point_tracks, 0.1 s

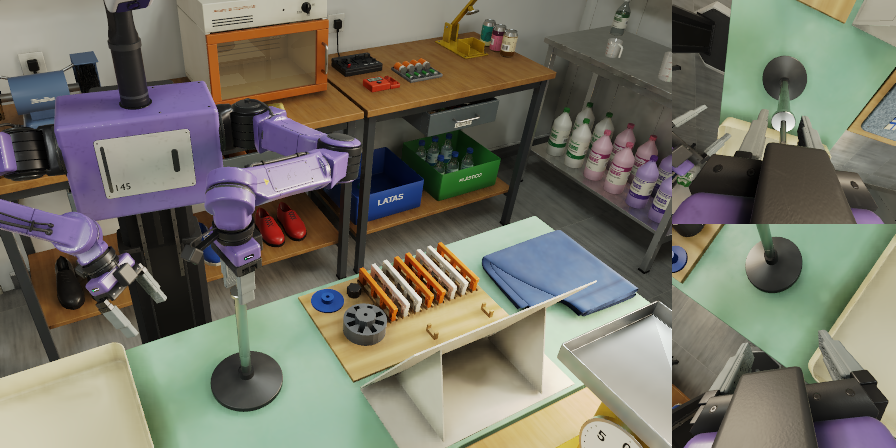R -392 183 1195, 50 78 37, -32 56 -76, 94. L -177 117 1065, -3 80 60, 60 50 -63, 44. Base. Camera 1006, 3 -80 -60
0: (105.7, 268.4, 1.151)
1: (159.0, 294.3, 1.238)
2: (127.3, 332.2, 1.152)
10: (233.3, 235.3, 0.992)
11: (246.8, 297.0, 1.045)
12: (229.5, 277.2, 1.084)
base: (0.000, 0.000, 0.000)

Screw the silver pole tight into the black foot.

0: (105.8, 268.3, 1.151)
1: (159.0, 294.2, 1.239)
2: (127.3, 332.1, 1.152)
10: (233.5, 233.7, 0.991)
11: (253.8, 289.9, 1.056)
12: (222.2, 281.1, 1.071)
